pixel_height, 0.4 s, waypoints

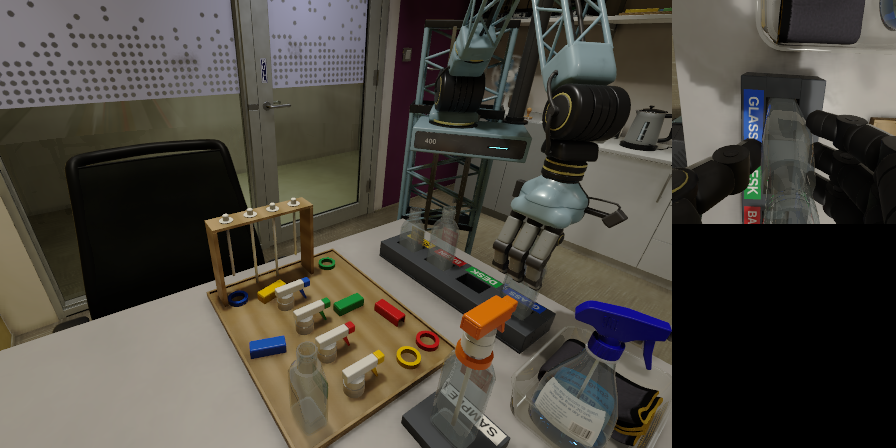R 367 364 531, -3 100 -2, -82 -4 -58, 33, tips 0 -28 174, 30 27 177, 0 29 178, -30 27 177. Base. Camera 508, 1 47 88, 100 -2 0

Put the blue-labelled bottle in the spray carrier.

R523277119500500500484t500525490i500487496m500483495r500487496 B500500500
